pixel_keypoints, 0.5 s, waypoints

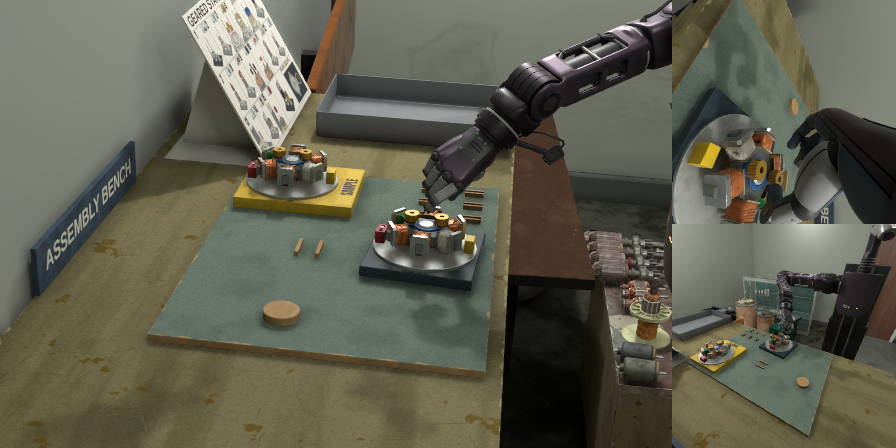R 142 -25 1545, -43 64 64, -59 33 -73, 27, tips 13 12 91, 13 66 92, 6 36 62, -8 33 55, -18 33 47. Base. Camera 734, 3 -90 -43

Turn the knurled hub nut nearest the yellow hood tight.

R621316473602421469581438466t500497500i500502500m500500499r500500501l501500503 B500500500
